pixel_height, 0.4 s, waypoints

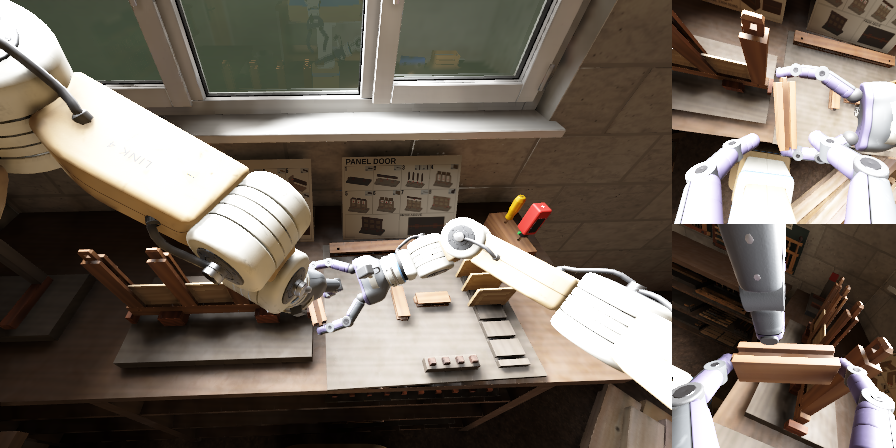R -39 512 287, -90 40 -14, -28 -29 92, 106, tips 0 -60 147, 0 63 148. L -50 456 254, 9 92 38, 96 -18 23, 53, tips 0 35 146, 0 -34 146. Base. Head 0 46. Camera 811, 0 72 69, 100 0 0

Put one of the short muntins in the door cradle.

R315298299500500500485t500518501i500472502 L308298351500500500494t500495500i500505500 B500500500
